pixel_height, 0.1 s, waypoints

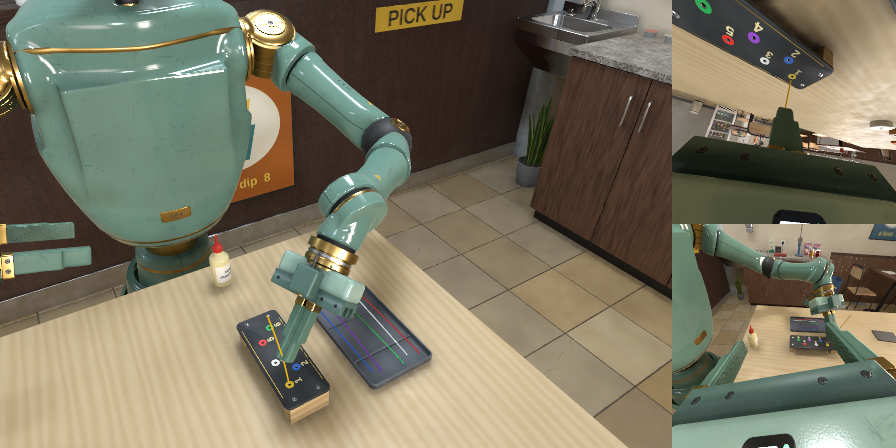R -316 365 480, 82 26 51, 57 -27 -77, 110. L -56 507 437, -40 71 -58, 82 0 -57, 0. Camera 607, 1 57 82, 100 -1 0

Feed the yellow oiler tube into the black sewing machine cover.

R070242243500500500500 L288351098500500500501
